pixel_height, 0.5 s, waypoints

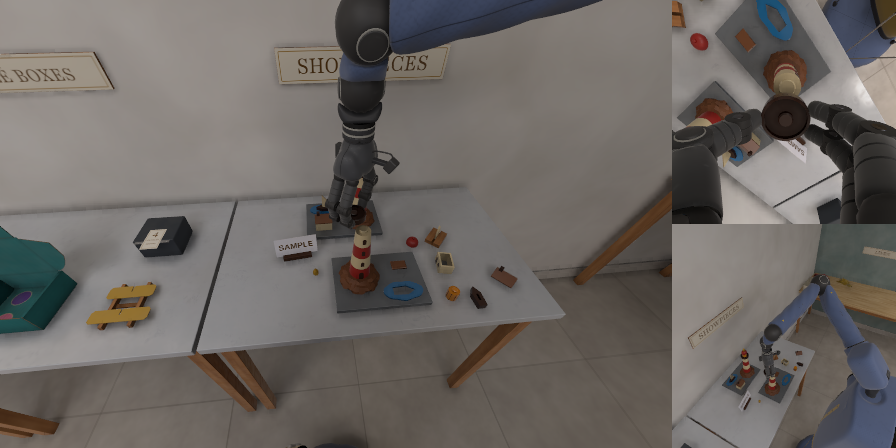R 42 395 461, 0 100 -1, -60 0 -80, 49, tips 0 -36 176, 15 36 178, -15 36 178. Base. Camera 650, 0 69 72, 100 0 0

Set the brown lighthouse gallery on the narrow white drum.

R356212250500500500485t500507499i500493499m500495499 B500501500
